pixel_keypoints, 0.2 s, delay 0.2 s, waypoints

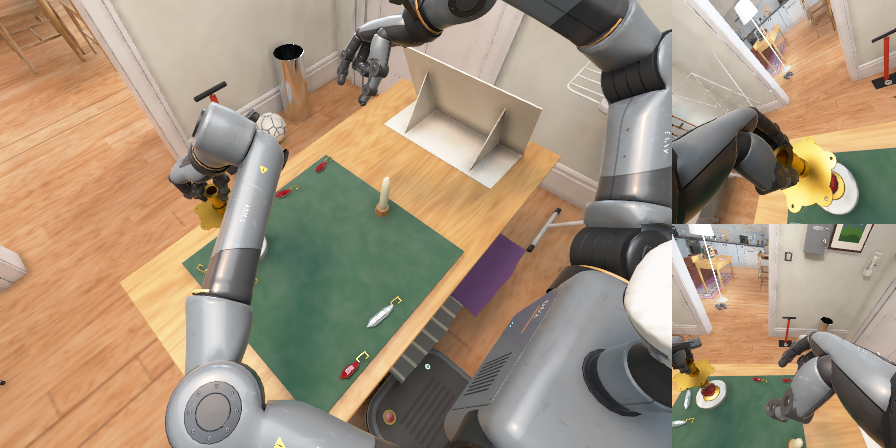R 34 -242 557, -38 69 61, -40 -72 56, 33, tips 17 13 123, 27 80 125, 6 44 75, -13 40 67. L -256 -64 650, 3 53 84, 96 21 -17, 23, tips 17 -21 124, 25 -62 126, 6 -60 125, -13 -40 59. Camera 762, -3 -54 -84

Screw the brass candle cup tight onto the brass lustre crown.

R551182500525305499512284500t500500500i500500500m500500500r500500500 L352389501378459496375445506t501486497i499512496m500508497r500498498
